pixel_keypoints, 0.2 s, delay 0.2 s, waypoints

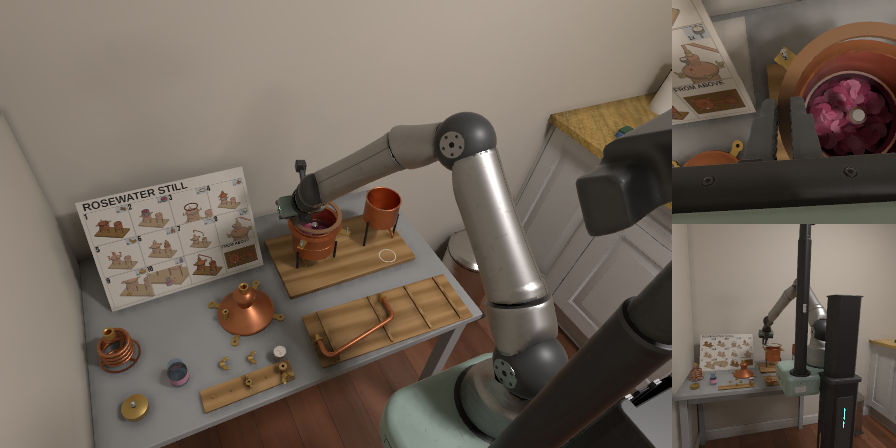R -120 -26 1182, -34 22 92, 91 -17 38, 10. Base. Camera 1038, 9 -71 -70

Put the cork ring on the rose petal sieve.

R466468501451486502458484499 B500500500
